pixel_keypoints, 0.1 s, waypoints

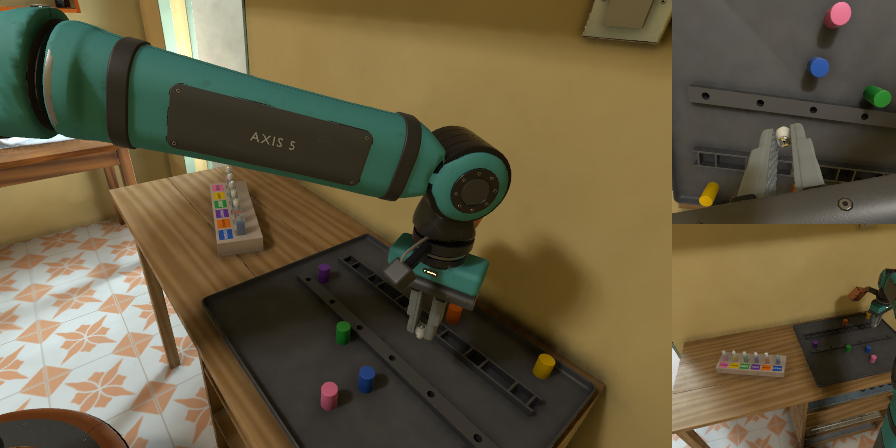R 118 138 514, -5 86 51, -85 -30 43, 14. Camera 1278, 5 -86 -51

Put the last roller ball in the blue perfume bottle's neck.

R543489620543596610526586603
